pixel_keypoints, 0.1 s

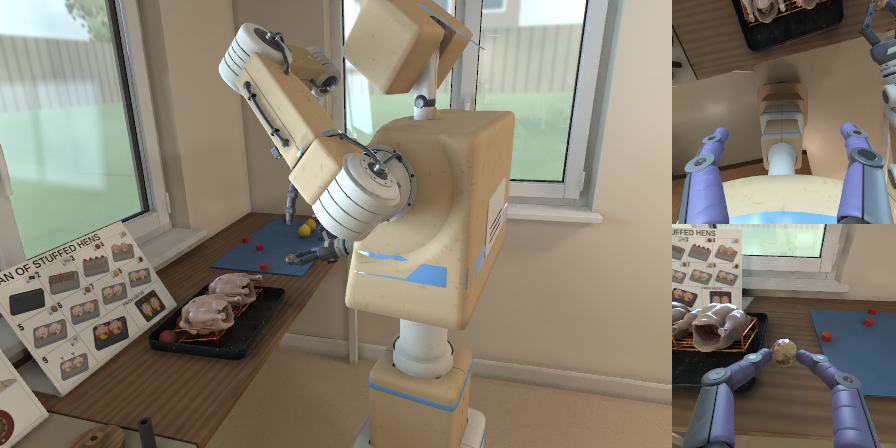R -129 110 1411, -91 25 33, 25 -30 92, 26, tips 0 -22 146, 0 21 146. L -63 -35 1010, 3 95 32, 46 -29 84, 126, tips 0 75 146, 0 -74 147. Base. Camera 659, -3 -95 -32

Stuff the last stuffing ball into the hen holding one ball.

R493538500457554505460547496t500507498i500491497 L469396501487463500454489500 B492547500
